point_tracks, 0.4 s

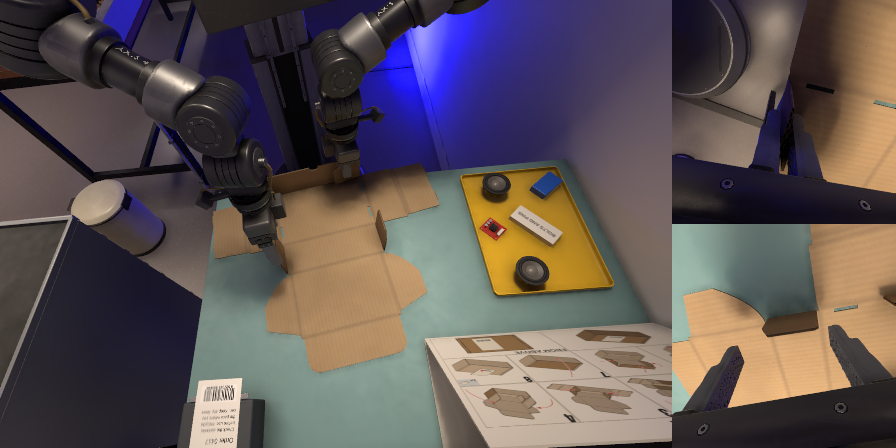R -125 33 654, 12 59 80, -21 -77 61, 83. L 24 -132 796, 9 49 87, 23 84 -50, 8. Base. Camera 1522, -9 -49 -87
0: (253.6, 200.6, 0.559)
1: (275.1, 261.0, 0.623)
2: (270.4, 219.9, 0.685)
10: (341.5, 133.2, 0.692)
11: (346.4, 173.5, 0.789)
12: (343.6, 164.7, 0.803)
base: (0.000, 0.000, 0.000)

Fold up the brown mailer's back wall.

0: (256.3, 213.5, 0.567)
1: (277.3, 273.0, 0.630)
2: (272.3, 229.2, 0.696)
10: (340.7, 140.5, 0.689)
11: (346.5, 178.2, 0.789)
12: (344.2, 172.0, 0.799)
